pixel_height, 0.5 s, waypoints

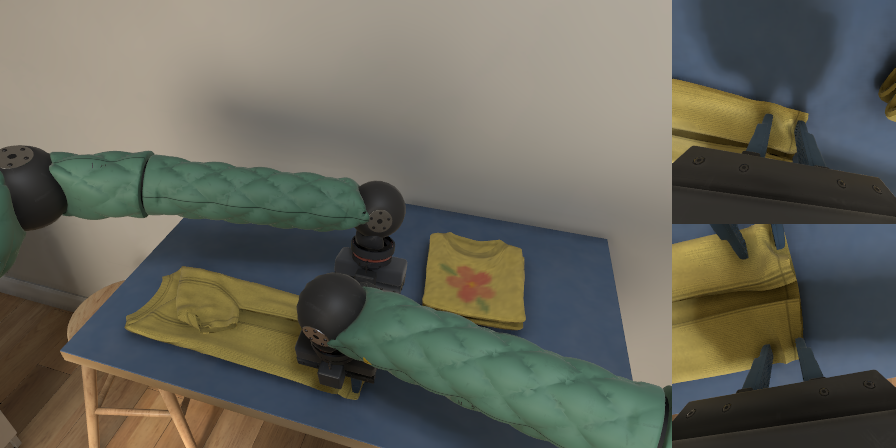R 9 651 450, 7 98 20, 95 0 -30, 33. L 49 651 572, -6 98 -19, 95 0 -31, 32. Camera 669, 0 61 79, 100 0 0

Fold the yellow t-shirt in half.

R337379014500500500485 L360319013500500501483
